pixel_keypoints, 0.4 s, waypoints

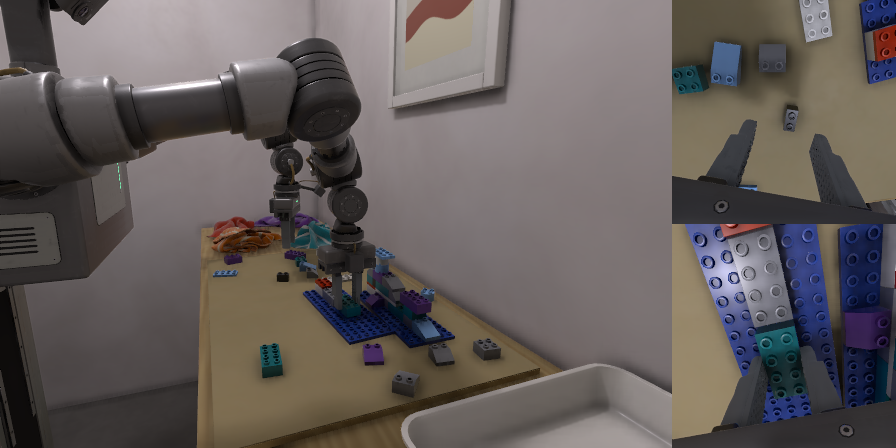R 23 162 768, 1 98 21, 91 -9 40, 30. L -125 45 971, 0 98 21, -8 21 -97, 50. Base. Camera 361, -1 -98 -20

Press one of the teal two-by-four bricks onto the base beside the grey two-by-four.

R510531501506614508515612493 L448465500438536509460528489 B500500500
